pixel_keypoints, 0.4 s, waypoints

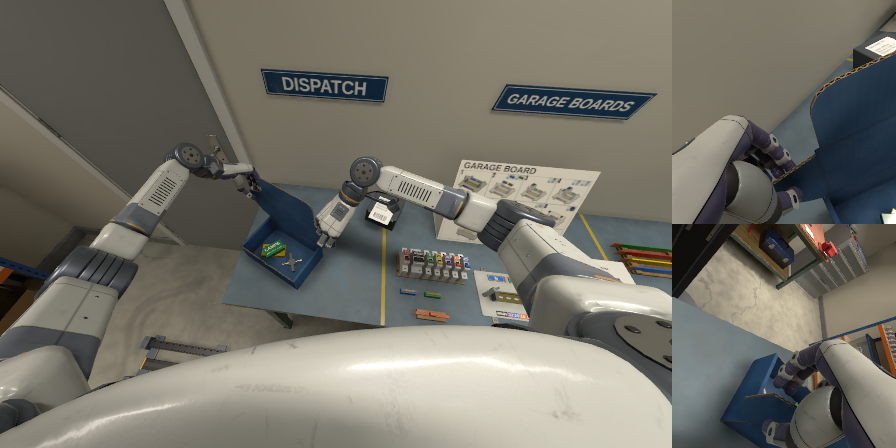R -15 35 657, -23 40 89, -55 70 -46, 33, tips 15 22 125, 24 70 125, 6 70 125, -10 40 66, -21 40 59. L -267 -104 747, 26 66 71, -55 70 -45, 15, tips 15 -31 124, 21 -60 126, 4 -61 125, -12 -61 122, -28 -64 109. Base. Head -8 57. Camera 760, 0 -55 -84

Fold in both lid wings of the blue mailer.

R504492504498510499491524509t500508500i500492500m500492500r500501498l500500500 L399407504418456507422450499t500494500i500509500m499509500r500508500l500508500 B500500500 E501500
